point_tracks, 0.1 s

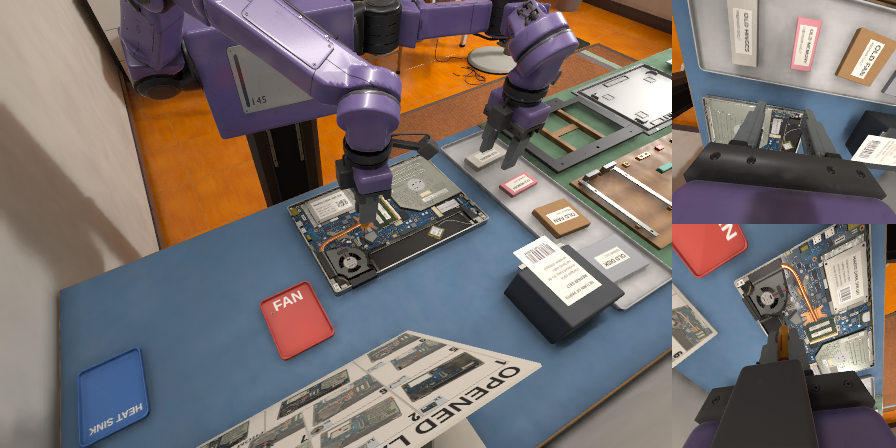R 51 -23 602, 5 62 78, -23 -75 62, 16. L 323 -141 692, 4 62 78, 46 68 -57, 50. Base. Camera 1390, -4 -62 -78
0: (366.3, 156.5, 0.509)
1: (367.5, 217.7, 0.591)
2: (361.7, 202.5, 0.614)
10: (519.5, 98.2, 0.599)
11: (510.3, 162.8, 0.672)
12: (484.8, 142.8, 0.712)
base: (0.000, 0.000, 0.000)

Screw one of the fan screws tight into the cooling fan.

0: (366.4, 152.3, 0.504)
1: (368.6, 210.2, 0.593)
2: (360.7, 203.4, 0.603)
10: (519.5, 98.4, 0.599)
11: (510.3, 163.0, 0.672)
12: (484.8, 143.0, 0.712)
